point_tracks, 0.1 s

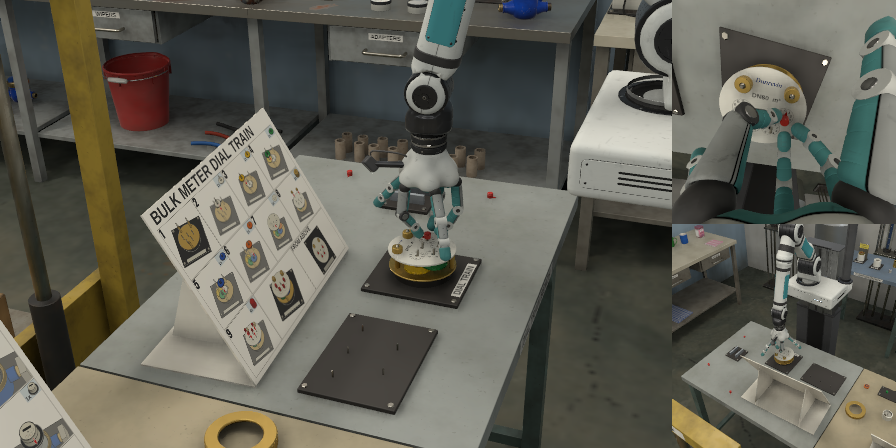R 158 6 1602, 4 88 47, 89 -25 38, 19, tips 0 -18 146, 109 -35 132, 10 14 147, -10 15 146, -108 -35 133. Base. Camera 852, -4 -88 -47
0: (427.6, 163.1, 1.545)
1: (417.3, 229.5, 1.594)
2: (436.9, 223.8, 1.609)
3: (0.000, -0.018, 0.146)
4: (0.109, -0.035, 0.132)
5: (0.010, 0.014, 0.147)
6: (-0.010, 0.015, 0.146)
7: (-0.108, -0.035, 0.133)
base: (0.000, 0.000, 0.000)

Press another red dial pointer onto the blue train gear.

0: (426.2, 152.1, 1.547)
1: (416.0, 218.8, 1.596)
2: (435.5, 213.1, 1.612)
4: (0.112, -0.036, 0.130)
6: (-0.010, 0.014, 0.146)
7: (-0.113, -0.037, 0.130)
